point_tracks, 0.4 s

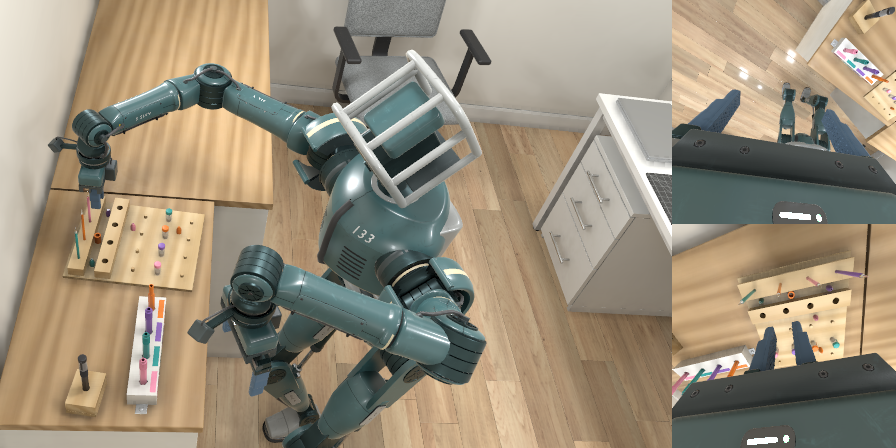R -539 -57 1636, -19 67 72, -2 -74 68, 22. L -145 205 1127, -19 66 72, -42 -72 55, 110. Base. Camera 1428, 19 -67 -72
0: (93.4, 158.8, 1.550)
1: (94.5, 204.4, 1.622)
2: (98.2, 191.1, 1.651)
10: (249.6, 310.2, 1.040)
11: (227.6, 321.5, 1.163)
12: (256.5, 390.2, 1.091)
base: (0.000, 0.000, 0.000)

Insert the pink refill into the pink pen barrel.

0: (82.9, 144.8, 1.596)
1: (84.1, 189.7, 1.668)
2: (88.3, 177.0, 1.697)
10: (249.5, 310.3, 1.040)
11: (227.5, 321.7, 1.163)
12: (256.5, 390.4, 1.091)
